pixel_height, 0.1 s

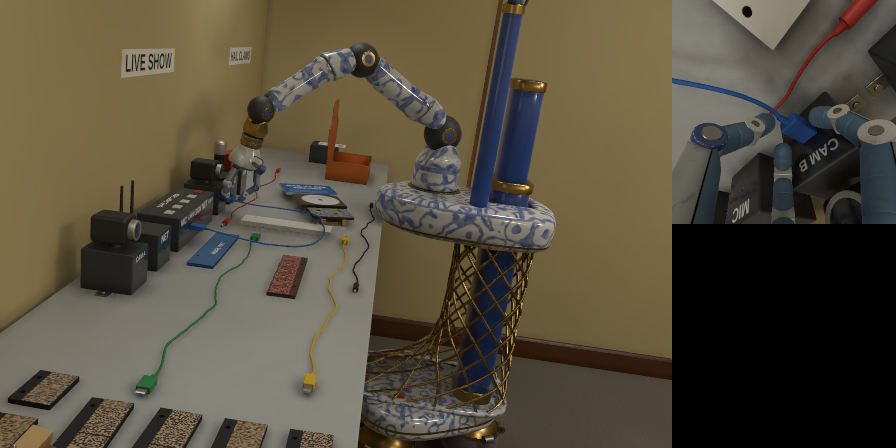R -230 455 1803, -21 98 6, -97 -21 -9, 33, tips 0 -18 147, 28 17 146, -20 11 147. Base. Camera 508, 3 27 96, 99 -12 0

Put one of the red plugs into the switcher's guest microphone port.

R235191063500499500500t500499500i500500500m500500500 B500500500
